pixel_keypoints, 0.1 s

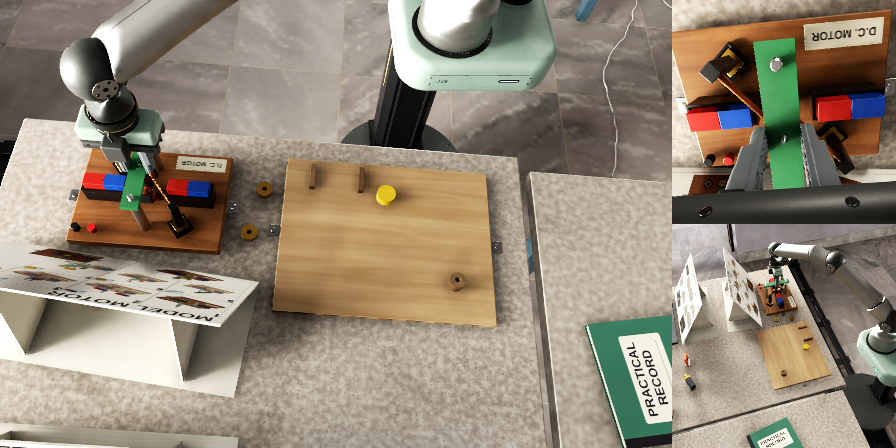R -319 -96 919, -7 43 90, 100 8 4, 27. Base. Camera 923, 6 -44 -90

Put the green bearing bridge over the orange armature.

R283346506297410506310412505 B500500500
